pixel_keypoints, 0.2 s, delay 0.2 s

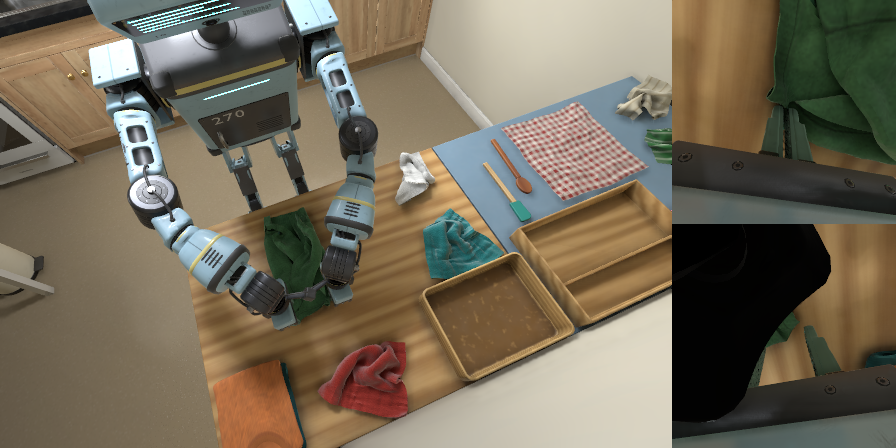R -118 239 855, 18 45 87, 35 80 -48, 46. L -7 201 899, -7 54 84, -37 -79 48, 4. Base. Camera 1704, -5 -47 -88

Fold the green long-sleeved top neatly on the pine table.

R441618511451612513459652509 L499579504495596506499612501 B500500500
